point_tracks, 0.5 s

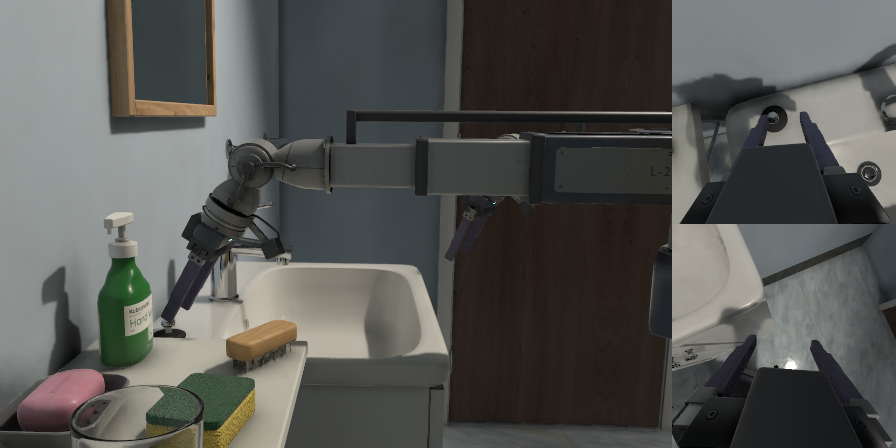R 260 57 1401, -36 86 37, 53 -13 84, 80. L -225 118 951, -49 84 25, 20 -16 96, 46. Camera 1152, 1 -99 -16
0: (483.1, 200.4, 1.357)
1: (448.8, 253.8, 1.359)
2: (466.4, 245.8, 1.443)
10: (215.0, 235.5, 0.921)
11: (187.6, 298.8, 0.983)
12: (167.7, 311.9, 0.919)

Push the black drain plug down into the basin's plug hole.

0: (483.4, 199.8, 1.358)
1: (449.1, 253.2, 1.359)
2: (466.7, 245.3, 1.443)
10: (209.1, 234.8, 0.901)
11: (178.6, 296.2, 0.965)
12: (157.3, 310.1, 0.902)
